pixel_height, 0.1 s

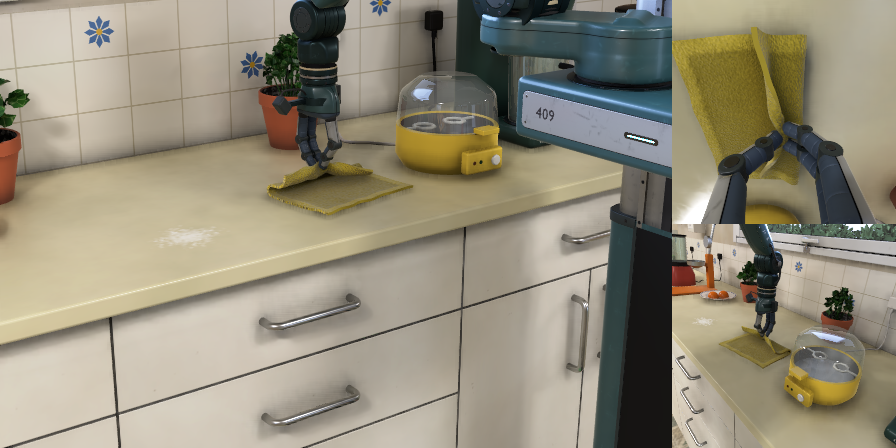R -27 488 1733, 0 100 0, -72 0 70, 0, tips 0 -8 122, 10 5 124, -10 4 124. Camera 534, 0 33 95, 100 0 0

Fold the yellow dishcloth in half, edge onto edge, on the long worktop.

R318159046500500500500t500512494i500490495m500490496
